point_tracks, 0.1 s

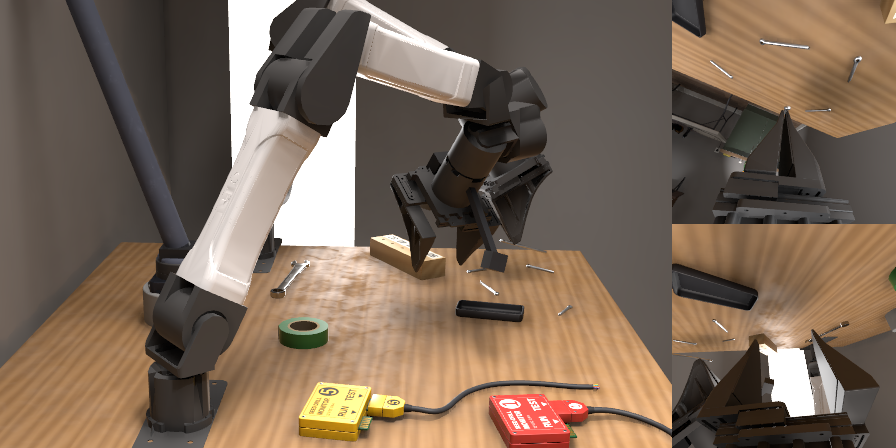R 138 48 1283, -30 63 72, -88 11 -46, 68. L 263 18 1436, 51 86 9, -7 -6 100, 3. Camera 458, 0 -97 -26
0: (475.8, 201.1, 1.196)
1: (466.4, 255.3, 1.303)
2: (411.1, 263.6, 1.262)
10: (472.1, 165.3, 1.425)
11: (510.3, 234.5, 1.447)
12: (514.2, 235.7, 1.424)

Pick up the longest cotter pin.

0: (476.4, 200.9, 1.201)
1: (466.8, 254.7, 1.308)
2: (411.6, 262.9, 1.267)
10: (463.9, 147.8, 1.439)
11: (491.1, 222.5, 1.457)
12: (496.3, 222.2, 1.437)
